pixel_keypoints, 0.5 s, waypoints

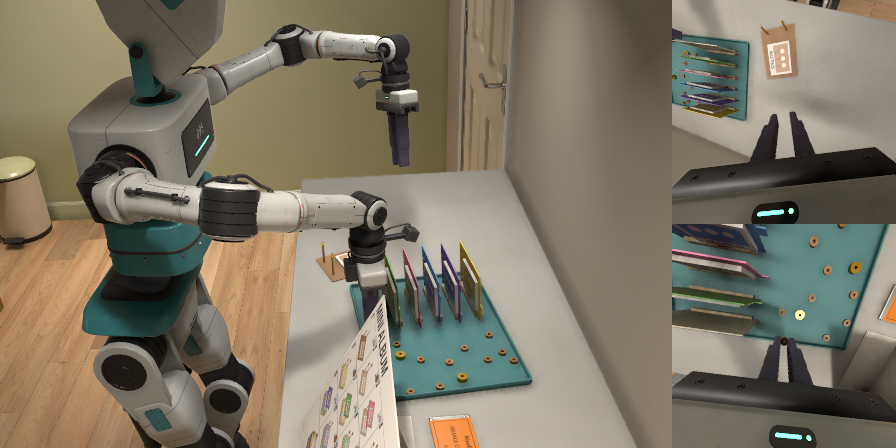R 69 203 1432, 6 87 48, 13 47 -87, 13. L 153 -150 1743, 10 96 28, -39 -22 89, 22. Base. Camera 1761, -6 -87 -49

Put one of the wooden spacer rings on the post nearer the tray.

R494488593497557585498565594 L560329500 B500500500
